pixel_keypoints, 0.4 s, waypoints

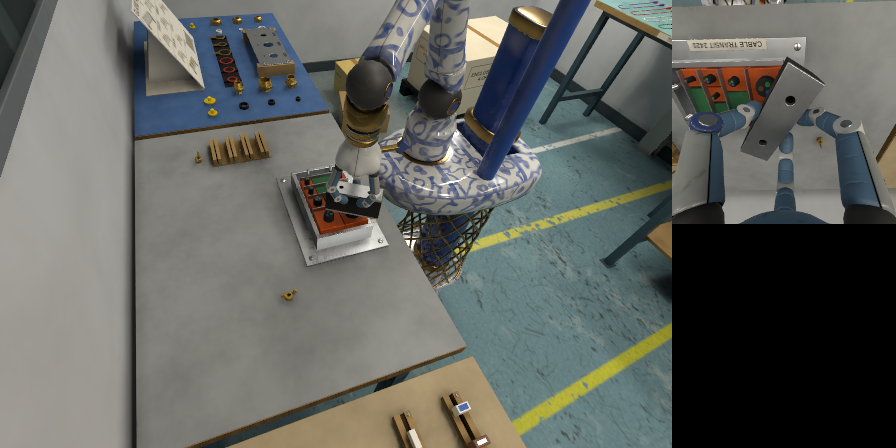R 37 -60 766, -6 64 76, -20 74 -64, 36, tips 0 -36 147, 17 13 144, -17 13 144. Base. Camera 705, 7 -64 -77

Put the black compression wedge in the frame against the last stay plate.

R489320632485378610489395629t500528489i499481495m501481495 B500500500
